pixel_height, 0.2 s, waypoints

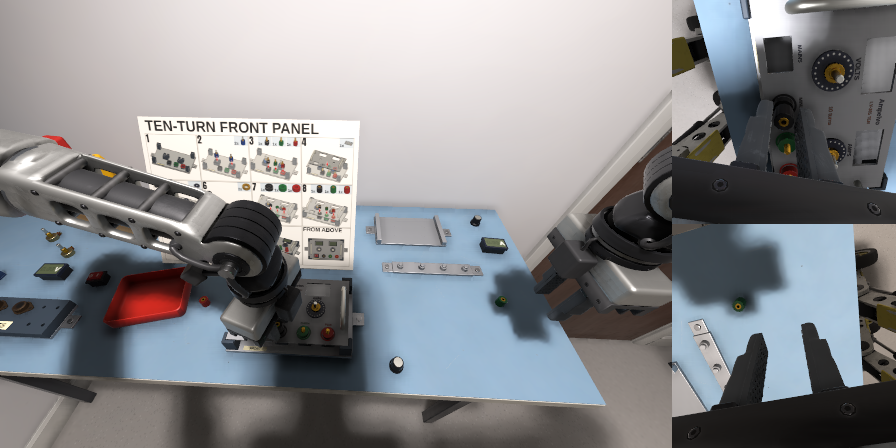R 310 339 178, 0 100 0, -6 0 -100, 30. L -93 402 170, -1 100 0, 36 0 93, 20. Base. Head 0 46. Camera 469, 0 72 70, 100 0 0

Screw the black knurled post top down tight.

R551299131500500500500 L276324066500501500489 B500500500
